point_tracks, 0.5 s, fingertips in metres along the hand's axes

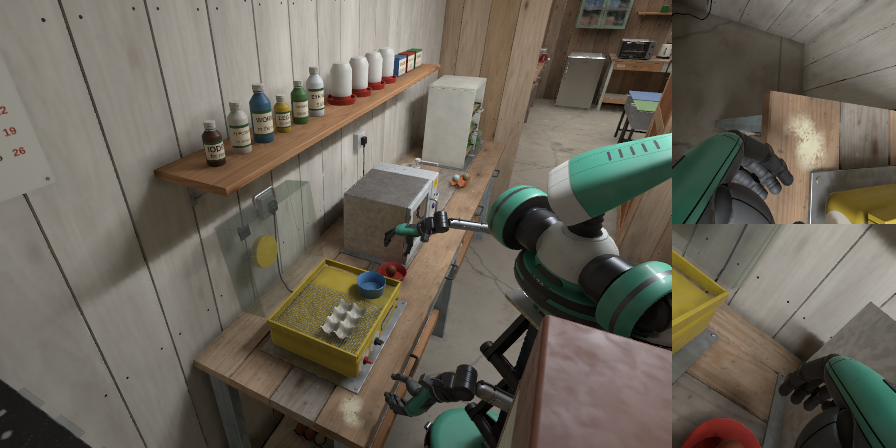R 238 97 1536, -23 75 61, -84 -48 26, 69, tips 15 5 125, 22 88 126, 4 88 125, -12 88 122, -27 91 109. L 153 442 1055, -53 -11 84, 32 -94 8, 34, tips 15 -22 124, 21 -72 125, 4 -71 125, -13 -72 122, -28 -74 110. Camera 1882, -2 -86 -52
0: (405.8, 224.7, 1.462)
1: (405.2, 253.0, 1.524)
2: (385.4, 242.0, 1.547)
3 thumb: (0.015, 0.005, 0.125)
4 index: (0.022, 0.088, 0.126)
5 middle: (0.004, 0.088, 0.125)
6 ring: (-0.012, 0.088, 0.122)
7 little: (-0.027, 0.091, 0.109)
10: (423.2, 408.6, 0.954)
11: (394.5, 376.1, 1.057)
12: (388.3, 395.6, 1.053)
13 thumb: (0.015, -0.022, 0.124)
14 index: (0.021, -0.072, 0.125)
15 middle: (0.004, -0.071, 0.125)
16 ring: (-0.013, -0.072, 0.122)
17 little: (-0.028, -0.074, 0.110)

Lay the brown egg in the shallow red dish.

0: (405.8, 224.0, 1.460)
1: (405.3, 252.4, 1.522)
2: (385.4, 241.3, 1.546)
4 index: (0.022, 0.089, 0.126)
5 middle: (0.004, 0.088, 0.126)
6 ring: (-0.012, 0.089, 0.122)
10: (423.2, 408.7, 0.954)
11: (394.5, 376.3, 1.057)
12: (388.3, 395.8, 1.053)
16 ring: (-0.012, -0.072, 0.122)
